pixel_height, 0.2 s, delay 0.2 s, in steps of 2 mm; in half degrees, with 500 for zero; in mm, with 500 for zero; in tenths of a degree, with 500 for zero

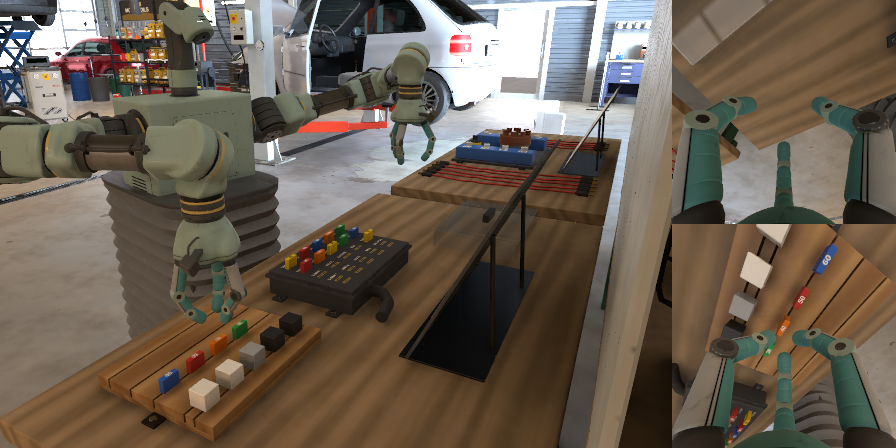R -184 380 668, 0 100 1, -87 0 50, 24, tips 0 -20 147, 17 10 146, -17 10 147. L 187 293 1321, 0 100 0, -49 0 -87, 71, tips 0 43 146, 37 -22 146, -37 -22 146. Base. Camera 1334, 0 34 94, 100 1 0

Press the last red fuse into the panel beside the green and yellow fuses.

R189338466499500500499i500500500m501500499 L407155521500500500501i500500500m500500500 B500500500
